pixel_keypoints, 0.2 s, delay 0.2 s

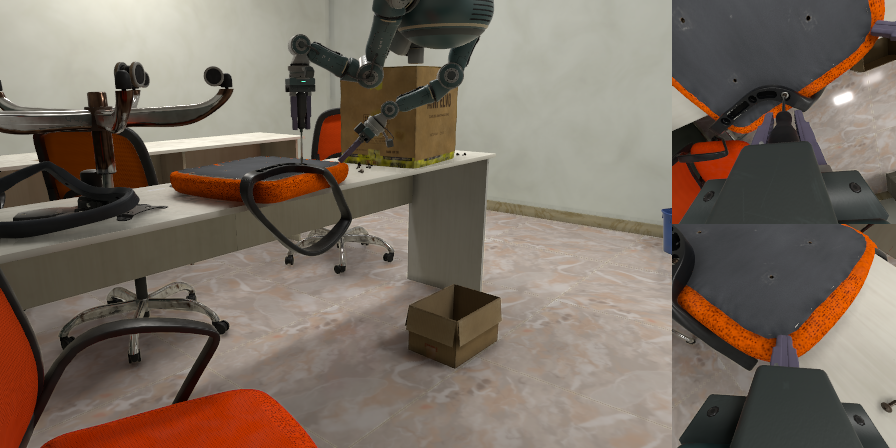R 20 -221 1812, -70 70 17, -2 -26 97, 0. L -104 -294 1588, 1 97 25, 88 -13 45, 30. Camera 1075, -1 -97 -25

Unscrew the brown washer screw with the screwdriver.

R530368501505408501505406501 L463291500466353490461352509
